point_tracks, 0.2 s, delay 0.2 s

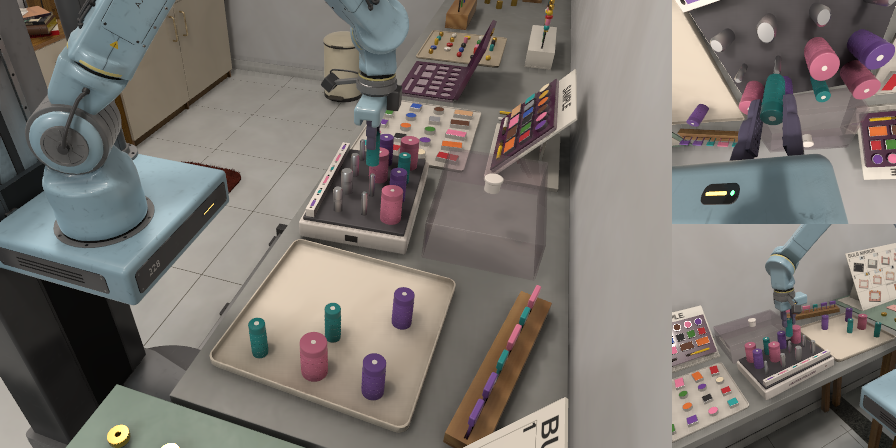R 71 -162 974, 1 80 60, 27 -58 77, 23. Camera 633, 0 -79 -61
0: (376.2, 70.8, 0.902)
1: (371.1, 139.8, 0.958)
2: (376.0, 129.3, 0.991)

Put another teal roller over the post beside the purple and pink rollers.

0: (375.1, 95.3, 0.930)
1: (371.6, 158.2, 0.994)
2: (373.9, 153.1, 1.009)
